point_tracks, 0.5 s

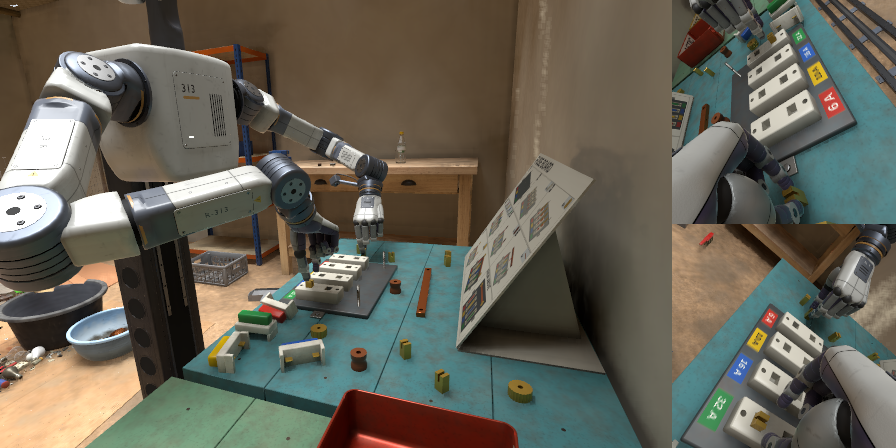R -49 91 725, 5 96 27, 38 -27 89, 14, tips 15 27 124, 15 68 126, 7 43 71, -10 40 64, -21 39 58. L 73 64 972, 5 97 25, 20 -26 95, 2, tips 15 -35 124, 16 -59 125, 6 -44 71, -10 -40 62, -21 -40 56. Base. Camera 1138, -5 -97 -25
0: (305.8, 210.0, 0.693)
1: (306.6, 271.9, 0.710)
2: (313.9, 265.5, 0.740)
3: (0.015, 0.027, 0.124)
4: (0.015, 0.068, 0.126)
5: (0.007, 0.043, 0.071)
6: (-0.010, 0.040, 0.064)
7: (-0.021, 0.039, 0.058)
10: (360.9, 202.7, 0.941)
11: (363.0, 245.6, 0.982)
12: (362.0, 248.3, 0.962)
13: (0.015, -0.035, 0.124)
14: (0.016, -0.059, 0.125)
15: (0.006, -0.044, 0.071)
16: (-0.010, -0.040, 0.062)
17: (-0.021, -0.040, 0.056)
base: (0.000, 0.000, 0.000)

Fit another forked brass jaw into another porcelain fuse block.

0: (332.6, 218.5, 0.607)
1: (346.2, 288.1, 0.621)
2: (346.7, 280.0, 0.653)
4: (0.015, 0.066, 0.126)
5: (0.006, 0.044, 0.075)
6: (-0.010, 0.040, 0.066)
7: (-0.021, 0.039, 0.059)
10: (357.8, 188.9, 0.894)
11: (359.9, 234.7, 0.934)
12: (358.3, 237.0, 0.915)
13: (0.016, -0.045, 0.121)
14: (0.018, -0.049, 0.122)
15: (0.006, -0.044, 0.065)
16: (-0.010, -0.041, 0.057)
17: (-0.021, -0.041, 0.052)
